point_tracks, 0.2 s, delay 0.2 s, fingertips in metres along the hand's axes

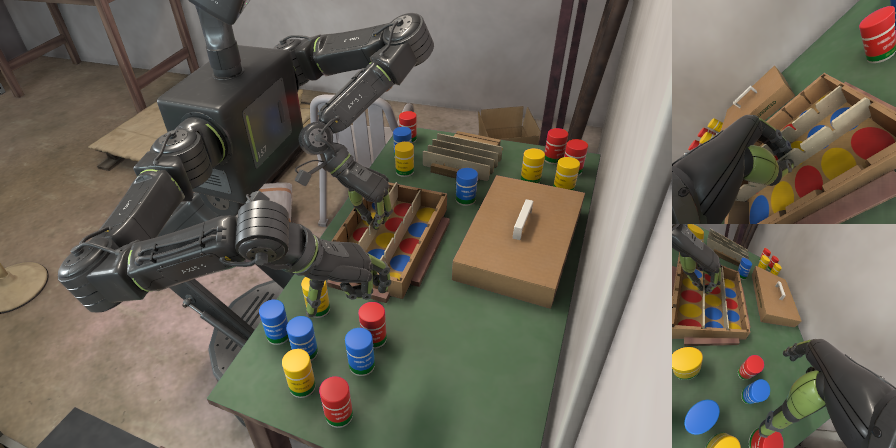R 16 114 855, 10 76 65, 91 -33 24, 96, tips 15 -12 123, 24 105 124, 6 106 125, -10 40 67, -22 39 60. L 84 -5 1187, 22 76 61, -86 -14 48, 0, tips 15 -39 124, 23 -52 125, 7 -52 125, -10 -43 56, -22 -42 51. Base. Camera 821, -10 -76 -65
0: (337.4, 238.9, 0.777)
1: (311.2, 308.8, 0.840)
2: (378.0, 281.8, 0.869)
3 thumb: (0.015, -0.012, 0.123)
4 index: (0.024, 0.105, 0.124)
5 middle: (0.006, 0.106, 0.125)
6 ring: (-0.010, 0.040, 0.067)
7 little: (-0.022, 0.039, 0.060)
10: (363.2, 175.9, 1.114)
11: (369.5, 220.0, 1.192)
12: (377.7, 221.2, 1.182)
13 thumb: (0.015, -0.039, 0.124)
14 index: (0.023, -0.052, 0.125)
15 middle: (0.007, -0.052, 0.125)
16 ring: (-0.010, -0.043, 0.056)
17 little: (-0.022, -0.042, 0.051)
base: (0.000, 0.000, 0.000)

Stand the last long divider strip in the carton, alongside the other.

0: (337.3, 238.8, 0.777)
1: (311.1, 308.8, 0.840)
2: (377.9, 281.9, 0.869)
4 index: (0.023, 0.106, 0.124)
7 little: (-0.021, 0.039, 0.060)
10: (363.4, 180.5, 1.122)
11: (369.7, 224.0, 1.200)
12: (377.9, 225.3, 1.190)
13 thumb: (0.017, -0.058, 0.117)
14 index: (0.021, -0.044, 0.121)
15 middle: (0.005, -0.042, 0.120)
16 ring: (-0.010, -0.044, 0.055)
17 little: (-0.021, -0.042, 0.051)
